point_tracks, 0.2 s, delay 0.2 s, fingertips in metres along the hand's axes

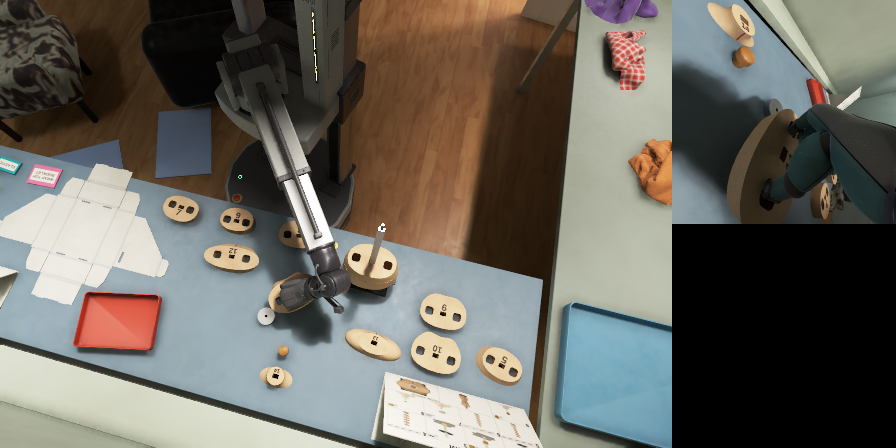R -135 217 1385, -19 -2 98, -89 43 -16, 40, tips 16 4 123, 16 85 123, 7 33 70, -8 29 64, -17 31 56. Base. Camera 2178, 0 -34 -94
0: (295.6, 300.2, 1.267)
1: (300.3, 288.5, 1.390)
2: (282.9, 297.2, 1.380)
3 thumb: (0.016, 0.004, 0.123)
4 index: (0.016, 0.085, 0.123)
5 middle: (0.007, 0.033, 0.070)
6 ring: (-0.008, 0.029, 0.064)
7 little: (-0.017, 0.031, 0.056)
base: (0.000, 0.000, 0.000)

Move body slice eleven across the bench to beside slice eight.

0: (285.2, 287.4, 1.292)
1: (293.3, 278.2, 1.412)
2: (279.5, 280.6, 1.409)
3 thumb: (0.019, 0.041, 0.116)
4 index: (0.018, 0.056, 0.121)
5 middle: (0.007, 0.032, 0.071)
6 ring: (-0.008, 0.029, 0.062)
7 little: (-0.017, 0.031, 0.057)
